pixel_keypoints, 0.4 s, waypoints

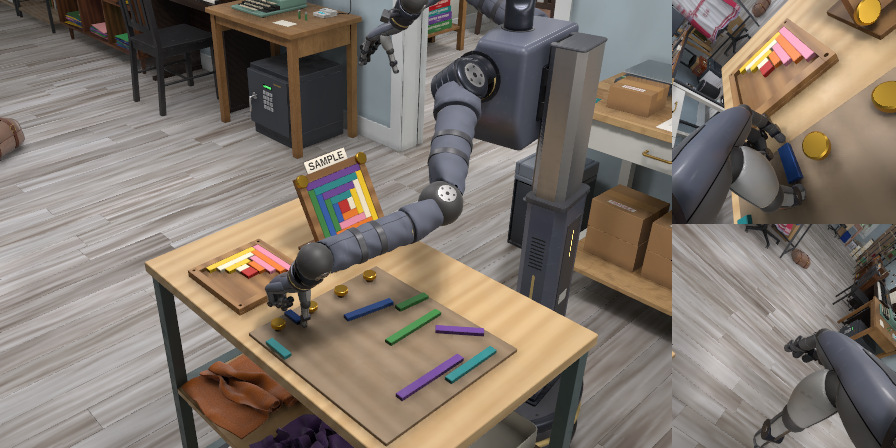R 121 -448 2047, 2 86 51, -76 -32 57, 96, tips 15 -12 123, 21 106 124, 4 106 125, -13 107 122, -28 104 102. L -92 196 1586, 2 86 51, 63 38 -67, 38, tips 15 -10 124, 15 -83 125, 6 -44 74, -10 -40 66, -22 -39 59. Base. Camera 992, -2 -86 -51

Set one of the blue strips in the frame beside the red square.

R542199500 L455566500462639504452627496t500494500i500506500m499500499r500500500l500500500 B500500500
